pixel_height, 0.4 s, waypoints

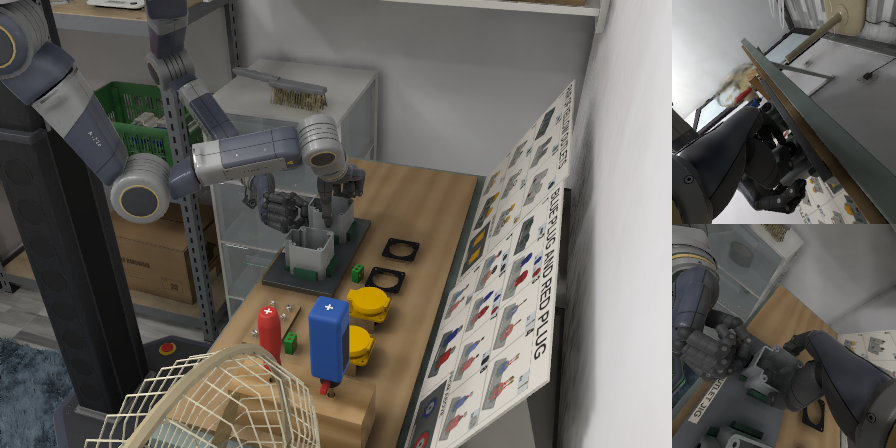R -11 664 1048, 0 100 1, 32 -1 95, 60, tips 15 9 124, 24 84 125, 6 84 125, -10 43 57, -22 41 51. L -65 691 1062, 94 12 -30, 32 -15 94, 0, tips 18 -38 106, 19 -56 108, 6 -43 74, -10 -40 66, -22 -39 60. Base. Camera 743, -1 55 83, 100 1 0

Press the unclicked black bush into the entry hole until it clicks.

R334210079500500500485t502530495i499482498m500483496r500500500l501500500 L309218051500500500501t500500500i500499500m500500500r500500500l501500500 B500500500
